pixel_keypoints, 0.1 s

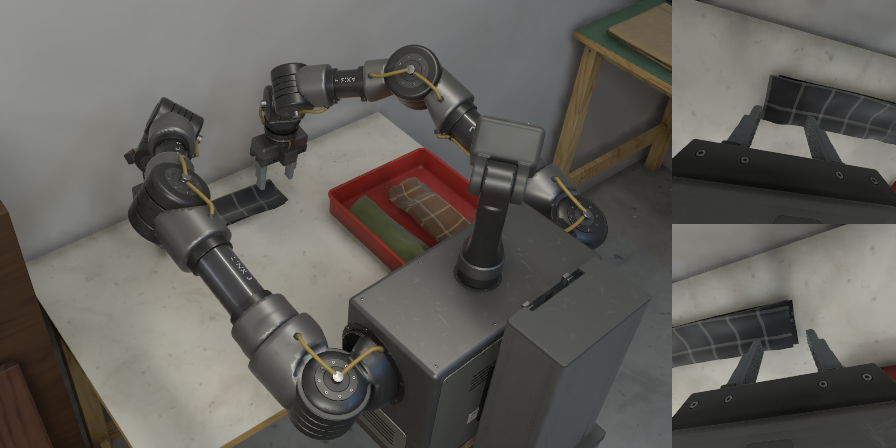R -130 -99 1771, -14 67 73, 81 -35 47, 60. L -336 -1 1659, -6 63 77, 81 -42 41, 60. Base. Camera 1212, 3 -72 -69

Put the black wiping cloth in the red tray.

R441371507420444505453424507 L325443506350489506312516505 B500500500
